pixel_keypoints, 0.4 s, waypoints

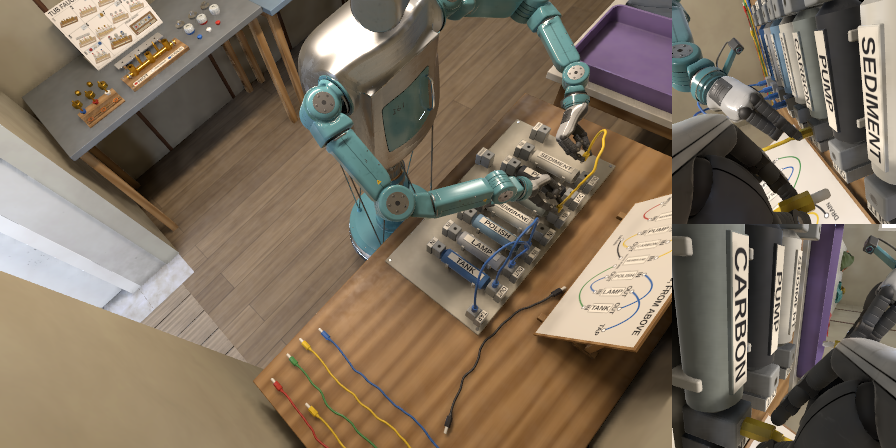R 625 -56 1101, 75 62 23, 55 -78 28, 8, tips 15 30 124, 15 63 126, 6 44 72. L 708 -197 1106, 58 82 1, 81 -57 16, 3, tips 15 -35 124, 16 -60 125, 7 -45 63. Base. Camera 1147, -20 -46 -87

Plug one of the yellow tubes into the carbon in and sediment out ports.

R681413494705462492710447495t501493500i500507499m500500501 L728359508753407507750412508t501485495i503515495m500500501 B500500500
